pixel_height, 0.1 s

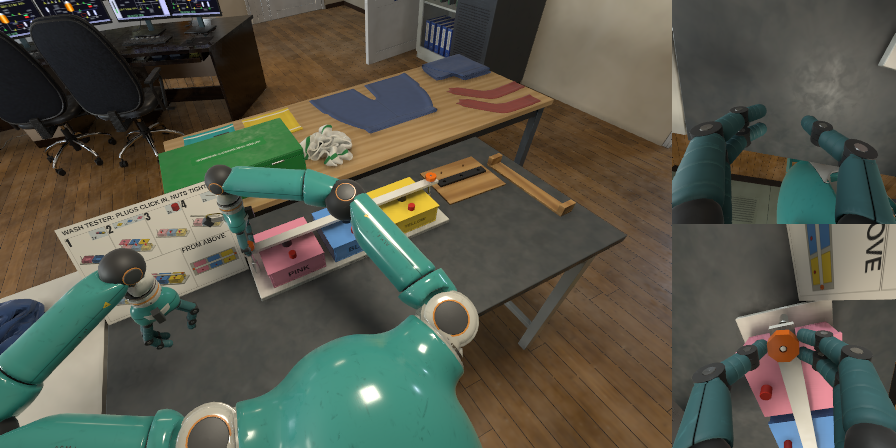R -313 707 633, 0 100 0, -26 0 97, 30, tips 0 -25 145, 12 22 146, -12 21 147. L -417 684 365, 0 100 0, 81 0 58, 38, tips 0 28 146, 12 -27 147, -12 -27 147. Base. Camera 850, -6 71 70, 100 9 0

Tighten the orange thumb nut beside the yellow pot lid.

R247244143500500500499t500498500i500499500m500499500 L177330166500500500501t500500500i500500500 B500500500
